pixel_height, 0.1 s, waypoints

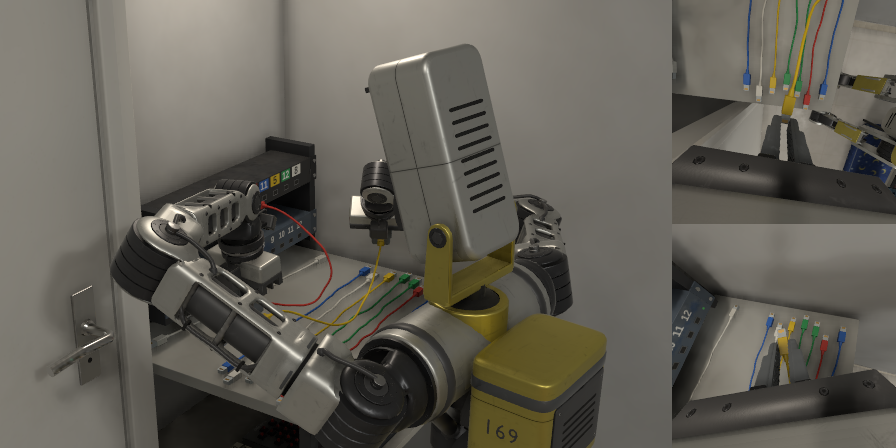R 90 705 1722, 6 76 64, 100 1 -10, 13. L -131 693 1350, 7 99 10, 80 1 -61, 10. Base. Camera 832, 0 37 93, 100 0 0

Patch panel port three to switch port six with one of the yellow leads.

R365233147499472500487 L250307158500501499490 B500500500
